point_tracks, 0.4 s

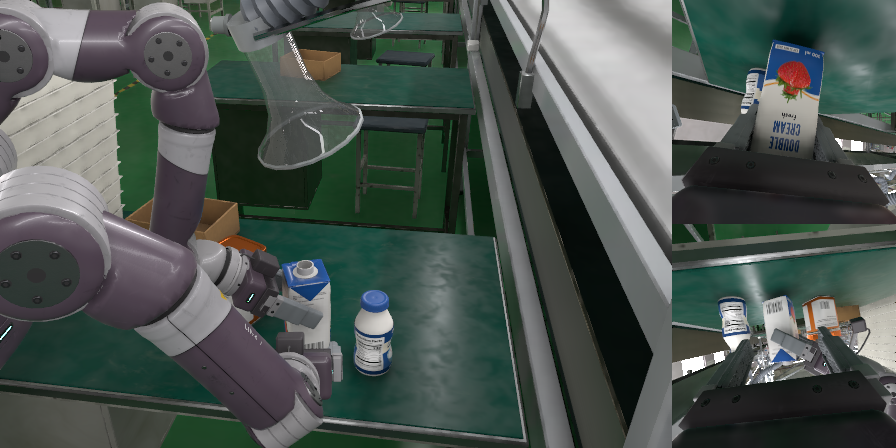R -54 174 796, -1 -2 100, -100 1 -1, 90. L -46 123 923, 80 39 46, -26 -46 85, 67. Camera 653, 0 -88 -48
0: (288.3, 378.1, 0.676)
1: (335.7, 352.7, 0.797)
2: (252.9, 353.7, 0.796)
10: (237.4, 275.2, 0.868)
11: (299.2, 286.8, 0.960)
12: (311.5, 319.4, 0.886)

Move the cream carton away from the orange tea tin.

0: (288.3, 378.1, 0.676)
1: (335.6, 352.7, 0.797)
2: (252.8, 353.6, 0.796)
10: (269.6, 264.1, 0.895)
11: (314.9, 270.4, 1.003)
12: (340.2, 295.5, 0.940)
